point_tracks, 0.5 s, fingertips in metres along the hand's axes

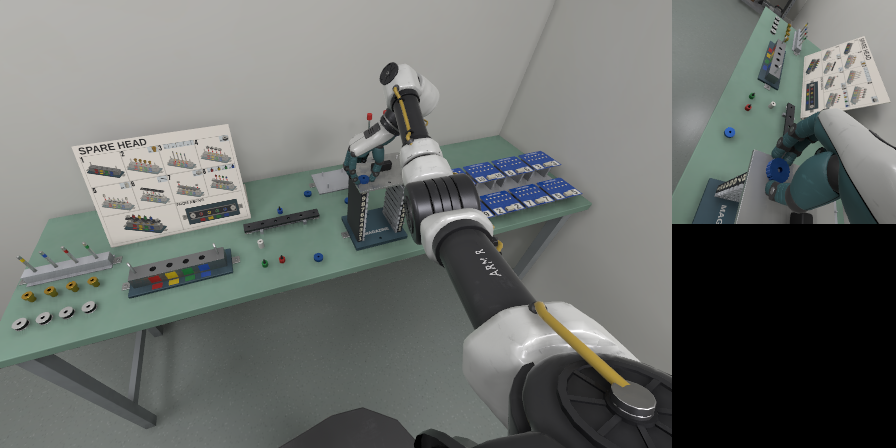R 69 -118 772, -1 70 72, -100 6 -7, 23, tips 15 26 126, 24 64 126, 7 64 126, -10 40 66, -22 40 59. Base. Head -28 45. Camera 713, 0 -70 -71
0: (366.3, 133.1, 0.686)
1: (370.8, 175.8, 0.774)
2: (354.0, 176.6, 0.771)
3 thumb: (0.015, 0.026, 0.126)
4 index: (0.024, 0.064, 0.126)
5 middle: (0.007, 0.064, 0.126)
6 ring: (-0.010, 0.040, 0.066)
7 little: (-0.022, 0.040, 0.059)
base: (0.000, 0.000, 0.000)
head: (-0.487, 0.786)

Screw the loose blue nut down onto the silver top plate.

0: (366.6, 133.3, 0.687)
1: (367.7, 177.3, 0.770)
2: (357.9, 175.5, 0.775)
3 thumb: (0.017, 0.044, 0.120)
4 index: (0.023, 0.057, 0.123)
5 middle: (0.006, 0.057, 0.123)
6 ring: (-0.010, 0.040, 0.061)
7 little: (-0.021, 0.040, 0.056)
